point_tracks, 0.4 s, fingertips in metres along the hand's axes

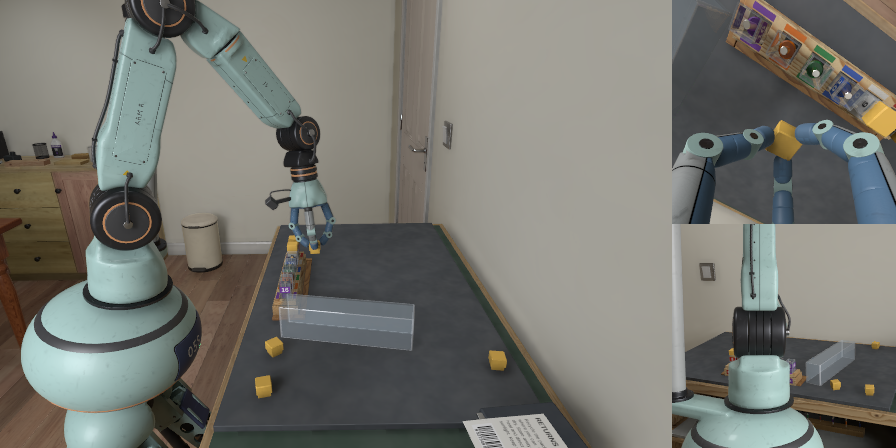R -51 42 987, 13 96 26, -3 -26 97, 23, tips 0 -18 144, 18 9 145, -18 9 145. Base. Camera 529, -2 -93 -36
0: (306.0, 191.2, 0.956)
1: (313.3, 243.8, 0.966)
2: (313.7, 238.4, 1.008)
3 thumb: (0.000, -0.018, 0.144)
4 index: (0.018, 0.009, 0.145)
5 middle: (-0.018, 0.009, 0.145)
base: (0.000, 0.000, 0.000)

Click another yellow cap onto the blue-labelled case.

0: (282.3, 193.3, 0.996)
1: (289.1, 242.9, 1.014)
2: (290.3, 239.4, 1.041)
3 thumb: (0.000, 0.001, 0.134)
4 index: (-0.009, -0.004, 0.128)
5 middle: (0.009, -0.005, 0.128)
